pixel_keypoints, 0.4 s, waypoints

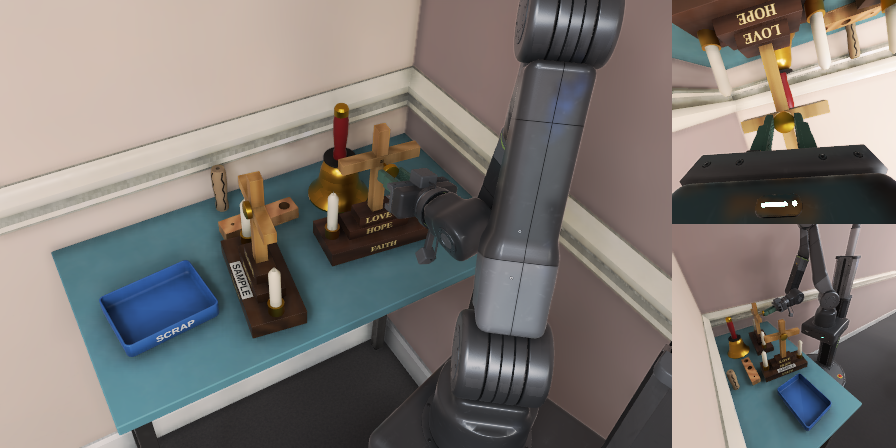R 101 -86 1199, -43 -43 80, -90 13 -41, 28. Camera 971, 3 -72 -70

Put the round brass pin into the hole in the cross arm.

R587459506562419505543422508
